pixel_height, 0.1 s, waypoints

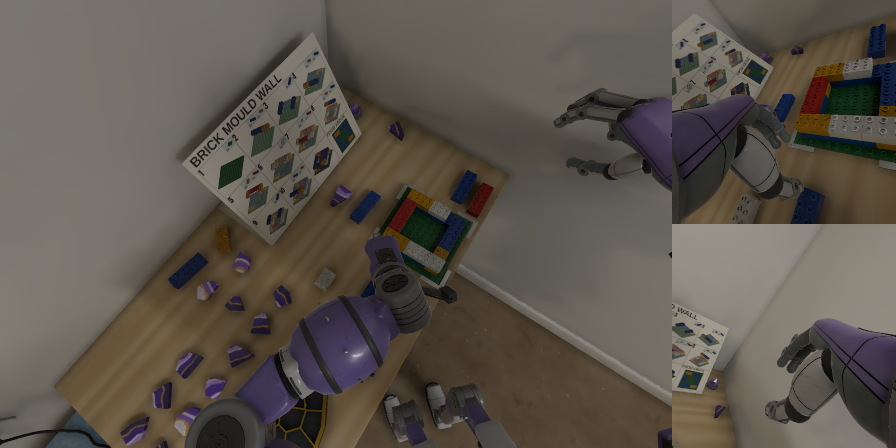R 321 370 259, -25 82 52, -35 -58 74, 46, tips 15 16 124, 24 77 125, 7 78 125, -10 40 66. L 91 672 160, 2 100 0, 16 0 -99, 49, tips 15 -14 125, 24 -79 125, 6 -79 125, -10 -40 65. Base. Camera 769, -2 94 35, 100 2 0

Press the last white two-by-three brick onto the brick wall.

R572141398500500500501t499499500i500499500m500500500r500500500 L350269087499451501501t500500500i500500500m500501500r500500501 B500500500
